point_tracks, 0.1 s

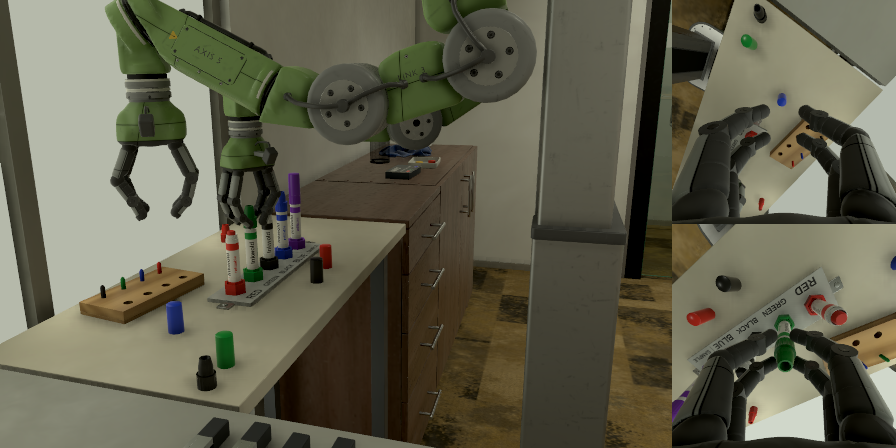R -156 -11 1128, 2 97 25, -77 17 -61, 13, tips 19 -14 146, 18 14 147, -18 14 147, -18 -15 147. L -252 -25 883, 2 97 25, -98 7 -17, 31, tips 19 23 147, 18 -24 146, -18 -24 146, -18 24 147. Base. Camera 398, -2 -97 -25
0: (245.9, 151.5, 1.098)
1: (257.1, 215.5, 1.138)
2: (241.8, 218.4, 1.118)
3: (0.019, -0.014, 0.146)
4: (0.018, 0.014, 0.147)
5: (-0.018, 0.014, 0.147)
6: (-0.018, -0.015, 0.147)
10: (150.5, 120.7, 0.853)
11: (140.0, 206.5, 0.879)
12: (177.0, 204.3, 0.888)
13: (0.019, 0.023, 0.147)
14: (0.018, -0.024, 0.146)
15: (-0.018, -0.024, 0.146)
16: (-0.018, 0.024, 0.147)
base: (0.000, 0.000, 0.000)

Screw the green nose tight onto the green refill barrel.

0: (245.9, 151.2, 1.098)
1: (254.2, 214.7, 1.143)
2: (245.0, 218.8, 1.114)
5: (-0.018, 0.015, 0.147)
13: (0.019, 0.024, 0.146)
14: (0.018, -0.025, 0.146)
